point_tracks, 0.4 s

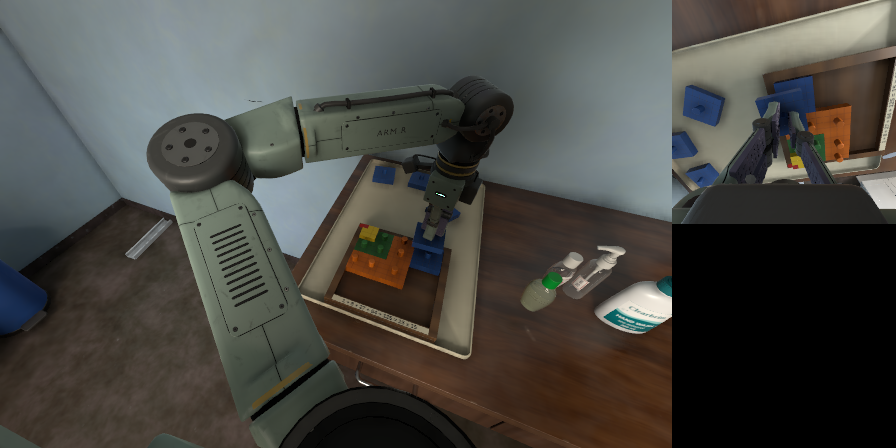R 192 10 575, 0 68 73, -56 60 -57, 11. Base. Camera 517, 0 -69 -73
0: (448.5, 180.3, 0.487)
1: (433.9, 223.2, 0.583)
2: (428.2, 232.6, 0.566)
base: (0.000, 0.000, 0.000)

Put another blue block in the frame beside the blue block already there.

0: (447.7, 213.1, 0.440)
1: (432.0, 255.0, 0.535)
2: (426.1, 264.7, 0.520)
